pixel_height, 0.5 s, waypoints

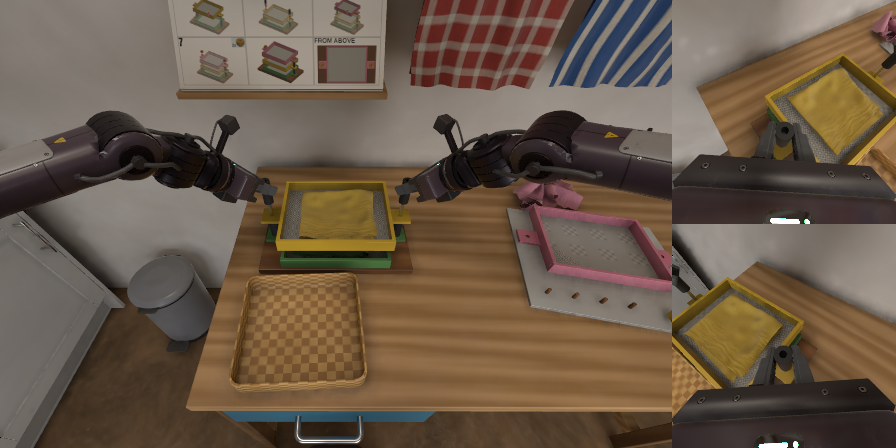R 151 413 492, -46 70 54, 76 -1 65, 21. L -150 416 493, 45 71 54, 77 0 -64, 21. Base. Head 0 47. Camera 594, 0 73 68, 100 0 0

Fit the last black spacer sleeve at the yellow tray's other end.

R403196152500500500479 L268196150500500500479 B500500500
